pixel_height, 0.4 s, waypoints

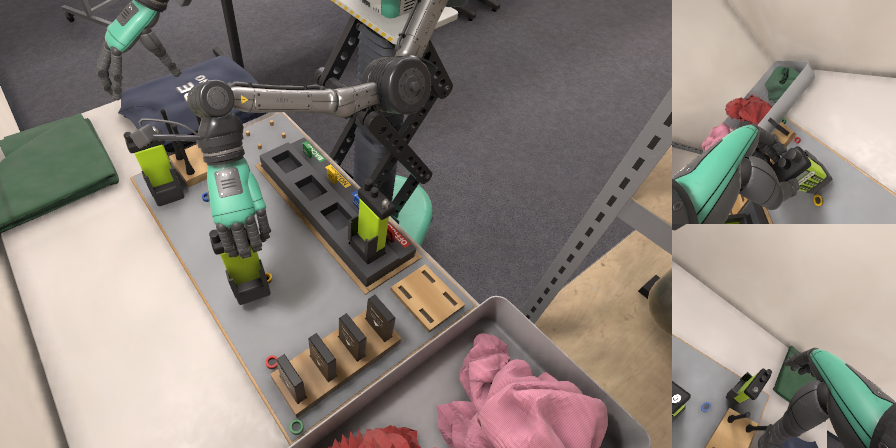R -356 501 731, 0 100 0, -82 0 -57, 96, tips 15 -12 123, 21 106 124, 4 106 125, -13 107 122, -28 104 102. L -164 592 433, 0 100 3, -28 -3 96, 26, tips 17 -25 124, 21 -67 126, 4 -66 125, -13 -65 122, -27 -63 110. Base. Camera 786, 0 79 62, 100 0 0

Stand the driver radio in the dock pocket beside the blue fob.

R145080286500500500500 L286187227503560497485t501474491i500517495m501507498r501504499l500500500 B500500500
